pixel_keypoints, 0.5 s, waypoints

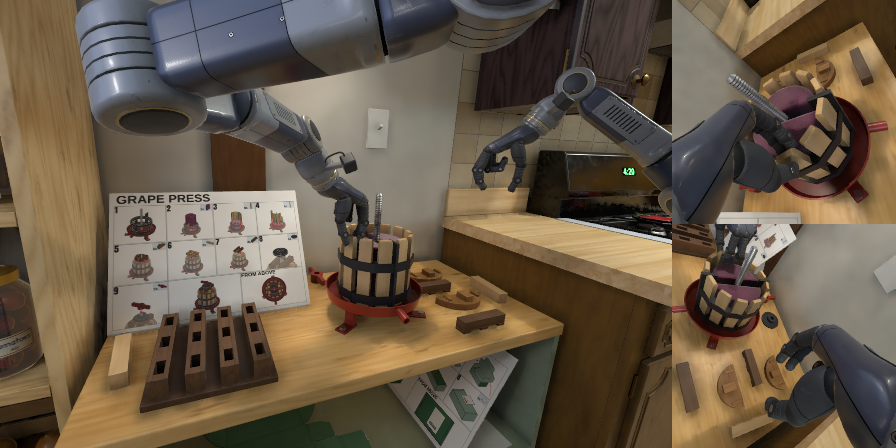R 372 -90 740, -3 97 23, -90 -13 41, 43, tips 15 18 124, 24 77 126, 6 75 125, -10 40 66, -21 39 59. L 33 30 687, 2 96 27, -75 19 -63, 13, tips 15 -32 125, 25 -59 126, 7 -60 126, -10 -43 56, -22 -42 51. Base. Camera 383, 4 -97 -23

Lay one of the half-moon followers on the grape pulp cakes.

R652387548652464551639462542t501517497i499488498m500490498r500501498l500500499 L505392444497485439512480453t500504500i499493500m500495500r500502505l500502506 B500500500
